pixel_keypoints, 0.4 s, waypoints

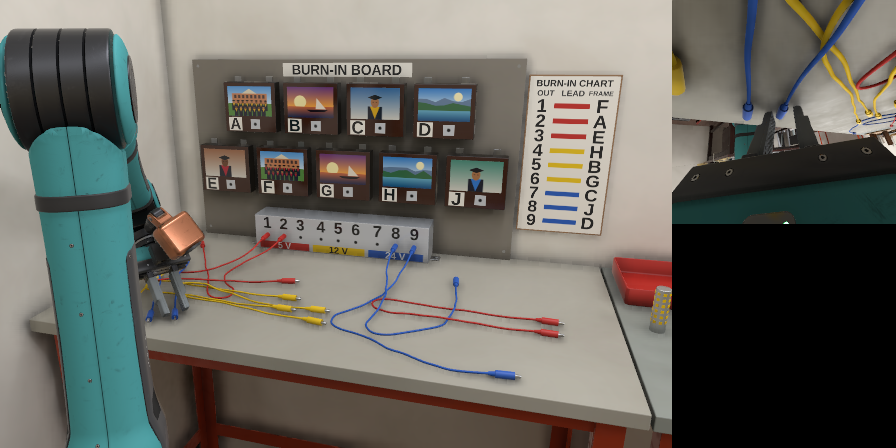R -296 151 1045, 42 87 -27, 78 -20 59, 27. Camera 1277, -1 -95 -30

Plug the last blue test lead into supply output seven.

R316539500333627509343622494
